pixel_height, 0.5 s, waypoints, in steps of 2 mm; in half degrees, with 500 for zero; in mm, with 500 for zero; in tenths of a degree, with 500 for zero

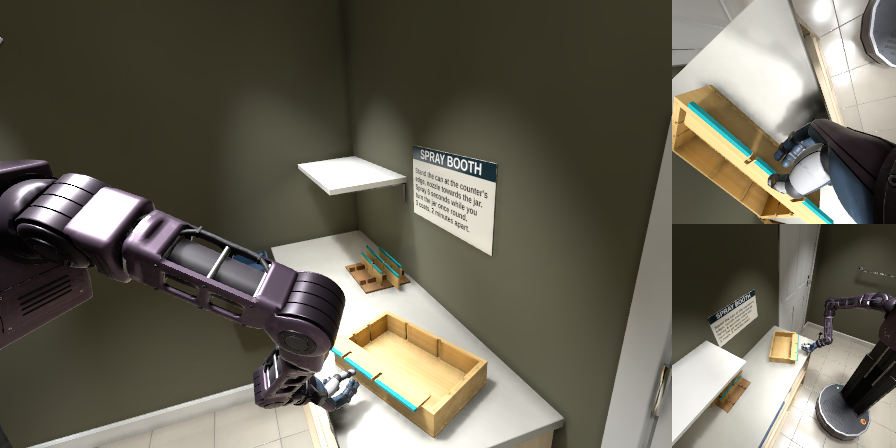R -20 583 621, 76 0 65, -1 100 0, 16, tips 12 25 105, 20 53 105, 5 54 105, -9 34 56, -18 33 50. Base. Camera 1510, -3 34 94, 100 9 0

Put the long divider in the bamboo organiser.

R353379461500500500499t500501499i500500500m500500500r500500501l500500500
